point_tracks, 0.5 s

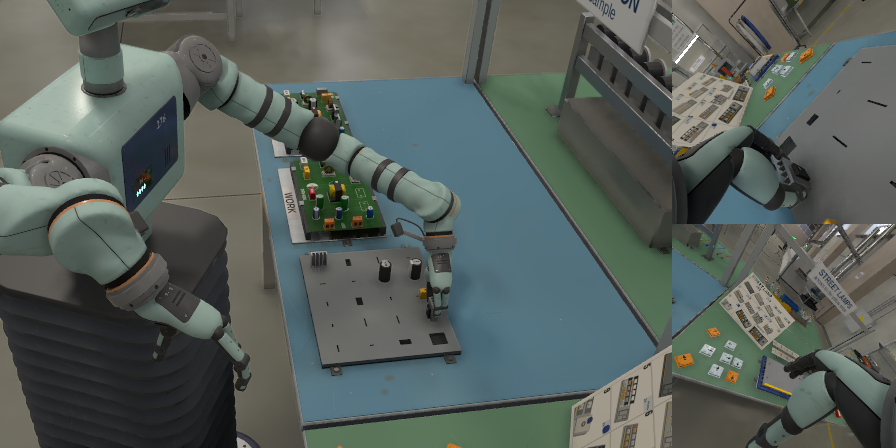R -148 154 816, -4 80 60, 96 19 -19, 81, tips 13 -10 103, 18 89 104, 3 90 105. L 193 163 1484, -5 80 60, -17 -60 78, 19, tips 13 -17 104, 13 -60 105, 6 -36 62. Base. Camera 1040, 4 -80 -60
0: (191.2, 281.3, 0.744)
1: (157.1, 353.6, 0.826)
2: (242.7, 374.8, 0.807)
3: (0.013, -0.010, 0.103)
4: (0.018, 0.089, 0.104)
5: (0.003, 0.090, 0.105)
10: (440.3, 258.5, 1.412)
11: (429.8, 298.5, 1.499)
12: (435.1, 311.8, 1.469)
13: (0.013, -0.017, 0.104)
14: (0.013, -0.060, 0.105)
15: (0.006, -0.036, 0.062)
base: (0.000, 0.000, 0.000)

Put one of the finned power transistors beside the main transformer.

0: (191.2, 281.4, 0.744)
1: (157.2, 353.7, 0.826)
2: (242.7, 374.9, 0.807)
10: (436.4, 221.8, 1.404)
11: (427.1, 266.6, 1.485)
12: (430.3, 274.4, 1.467)
13: (0.013, -0.024, 0.104)
14: (0.013, -0.052, 0.105)
15: (0.006, -0.036, 0.056)
